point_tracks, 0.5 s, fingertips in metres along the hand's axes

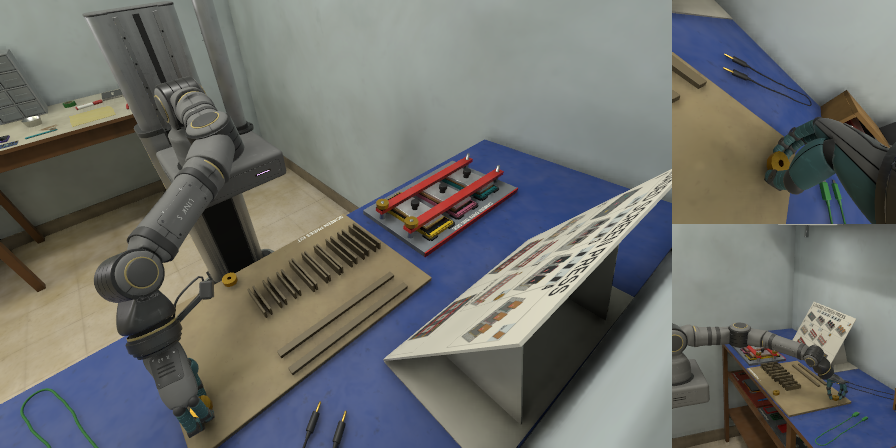R -196 265 464, 9 76 65, 42 56 -71, 21, tips 13 22 104, 20 54 105, 6 57 105. Base. Camera 1288, -9 -76 -64
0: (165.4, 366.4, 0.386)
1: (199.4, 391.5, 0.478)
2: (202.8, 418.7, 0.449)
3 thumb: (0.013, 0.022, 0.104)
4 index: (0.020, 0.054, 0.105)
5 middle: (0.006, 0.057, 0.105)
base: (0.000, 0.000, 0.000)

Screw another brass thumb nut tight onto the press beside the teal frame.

0: (151.2, 351.2, 0.362)
1: (190.3, 385.4, 0.449)
2: (192.3, 403.5, 0.430)
3 thumb: (0.014, 0.035, 0.101)
4 index: (0.019, 0.048, 0.103)
5 middle: (0.005, 0.051, 0.103)
